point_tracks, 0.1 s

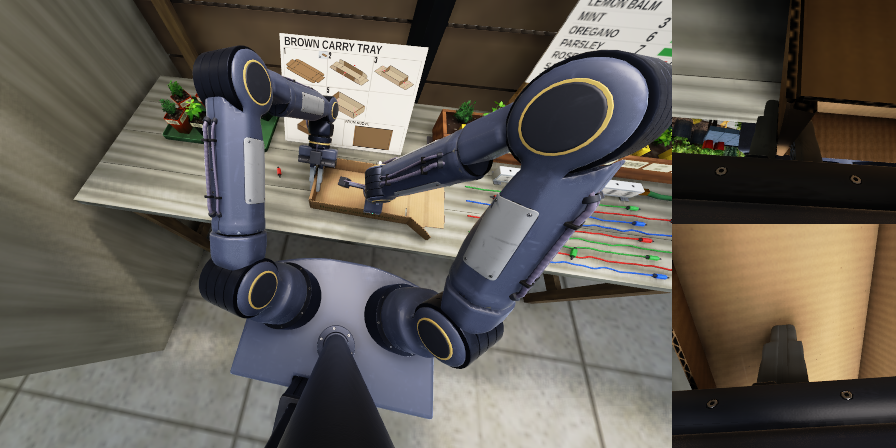R 115 -82 713, 7 2 100, 17 -99 1, 0. L -66 -118 713, -13 91 40, 98 17 -6, 9. Base. Camera 641, 0 -39 -92
0: (375.0, 191.0, 0.594)
1: (370.6, 200.2, 0.713)
2: (371.6, 194.0, 0.713)
10: (318.2, 146.7, 0.666)
11: (318.8, 186.8, 0.712)
12: (309.8, 185.3, 0.714)
base: (0.000, 0.000, 0.000)

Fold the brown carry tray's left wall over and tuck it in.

0: (375.0, 191.3, 0.597)
1: (370.6, 200.4, 0.717)
2: (371.7, 194.3, 0.717)
10: (319.1, 147.2, 0.673)
11: (322.0, 187.7, 0.713)
12: (307.8, 185.4, 0.716)
